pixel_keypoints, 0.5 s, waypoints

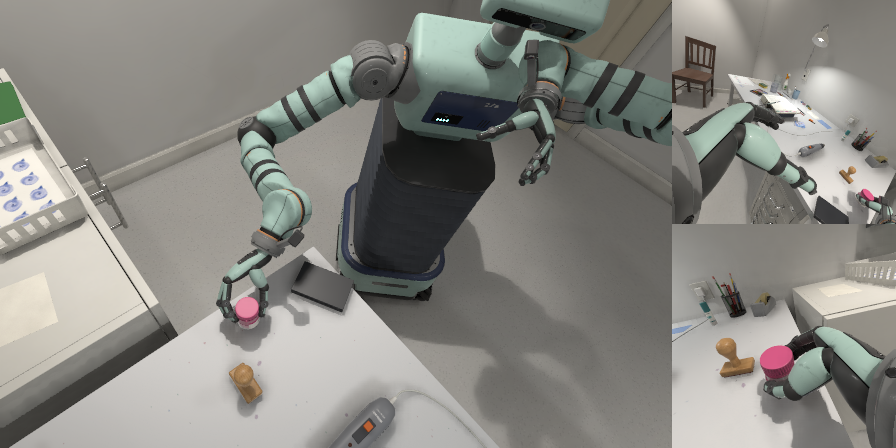R -158 160 690, 13 99 2, -96 13 -24, 34, tips 13 15 104, 18 60 105, 3 63 105. L 267 -109 617, -83 56 -1, -50 -73 47, 81, tips 13 10 103, 18 -89 104, 3 -89 105. Camera 719, 13 -57 -81

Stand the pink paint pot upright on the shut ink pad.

R447490515469583516449590520t503533489i499481494m501487496 L727334501644367500688428500
